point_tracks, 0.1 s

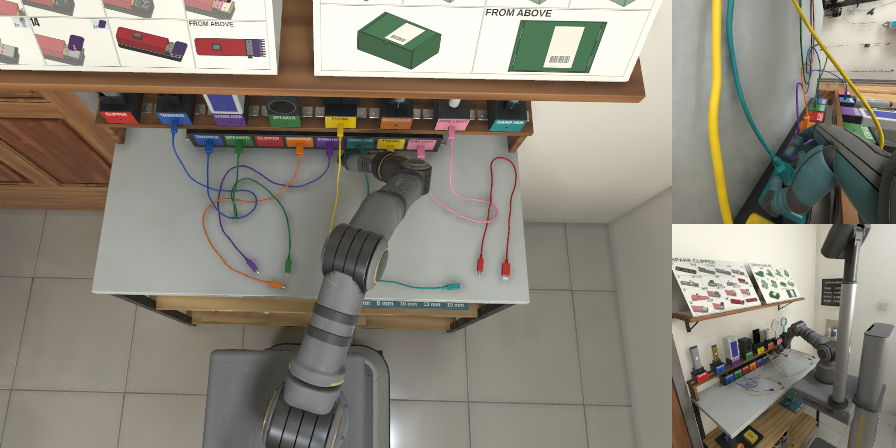R 53 -163 1219, 2 -45 89, -100 1 3, 17, tips 14 18 91, 14 60 92, 5 37 63. Base. Camera 1145, 0 -29 -96
0: (359.2, 171.5, 1.112)
1: (366.0, 152.6, 1.218)
2: (349.9, 152.9, 1.219)
3: (0.014, 0.018, 0.091)
4: (0.014, 0.060, 0.092)
5: (0.005, 0.037, 0.063)
base: (0.000, 0.000, 0.000)

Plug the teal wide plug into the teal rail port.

0: (359.8, 171.1, 1.111)
1: (366.6, 152.2, 1.217)
2: (350.5, 152.5, 1.218)
5: (0.005, 0.037, 0.062)
